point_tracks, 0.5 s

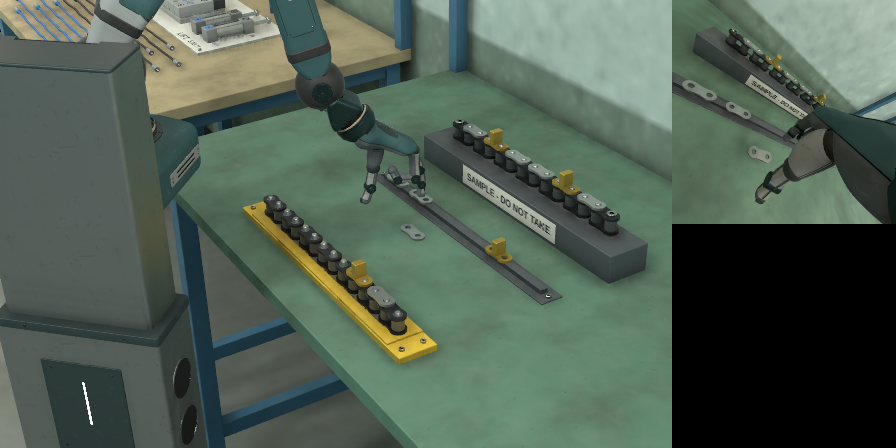R 96 -52 1813, 5 88 48, 99 -12 12, 53, tips 15 -1 126, 15 91 126, 6 44 74. Base. Camera 950, -5 -86 -50
0: (391.5, 123.6, 1.756)
1: (371.7, 193.9, 1.809)
2: (415.4, 188.5, 1.817)
3: (0.015, -0.001, 0.126)
4: (0.015, 0.091, 0.126)
5: (0.006, 0.044, 0.074)
base: (0.000, 0.000, 0.000)

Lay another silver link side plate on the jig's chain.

0: (400.4, 145.2, 1.798)
1: (393.6, 218.2, 1.830)
2: (422.1, 211.0, 1.846)
3: (0.015, 0.013, 0.111)
4: (0.016, 0.072, 0.108)
base: (0.000, 0.000, 0.001)
